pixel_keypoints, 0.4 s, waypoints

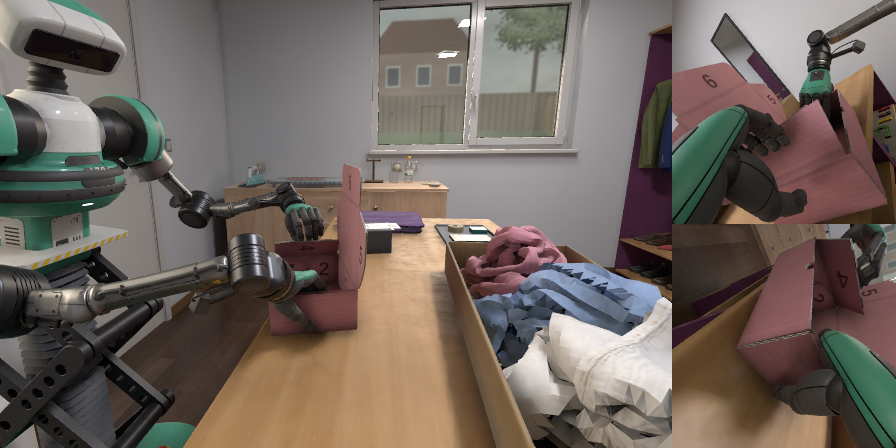R -44 183 646, 47 82 33, -7 -34 94, 5, tips 14 47 124, 20 66 124, 4 68 124, -12 70 122, -27 72 109. L -83 52 866, 21 90 -38, -24 43 87, 53, tips 15 -12 124, 21 -80 125, 4 -81 125, -12 -83 122, -28 -84 109. Base. Camera 1131, -1 -98 -21

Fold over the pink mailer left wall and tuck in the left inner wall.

R438586508474667510474657502t504528485i500493498m500497499r500496499l500498500 L457479445467551498471551480t500500500i500496500m500500500r500501500 B500500500
